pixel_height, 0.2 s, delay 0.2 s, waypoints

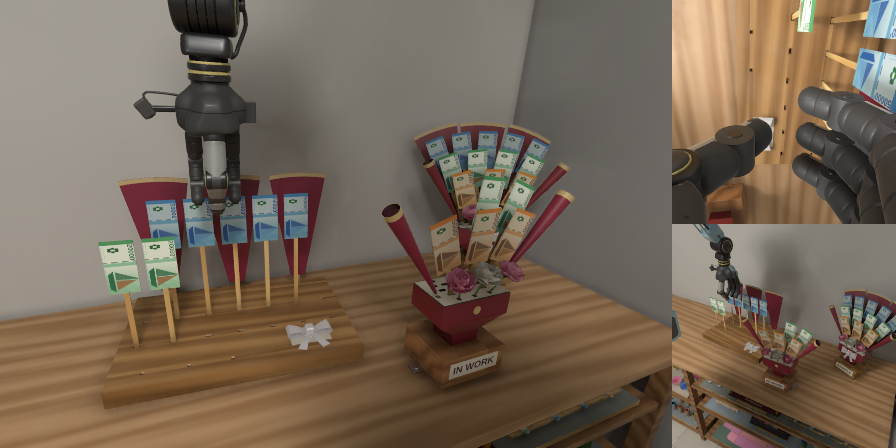R -193 161 585, -5 100 8, -31 -10 94, 18, tips 0 -22 175, 30 19 178, 0 20 178, -30 19 178. Base. Camera 490, 1 33 94, 100 -3 0

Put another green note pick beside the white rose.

R163210302502501499501t500499500i500500500m500501500r500500500 B500500500
